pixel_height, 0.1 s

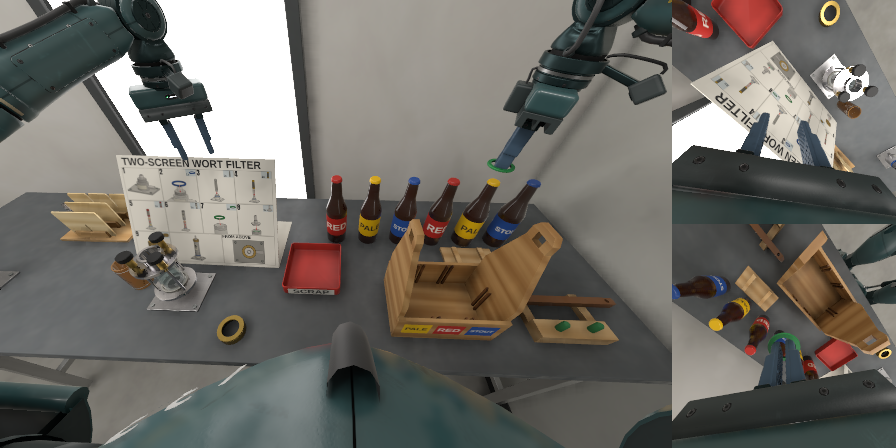R 298 199 362, -5 100 4, -55 1 -84, 7. L -293 222 445, 0 100 0, -84 0 -54, 40. Base. Head 3 45. Camera 550, 0 70 71, 100 0 0

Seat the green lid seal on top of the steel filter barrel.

R478166349500483500504 L195149329 B500500500
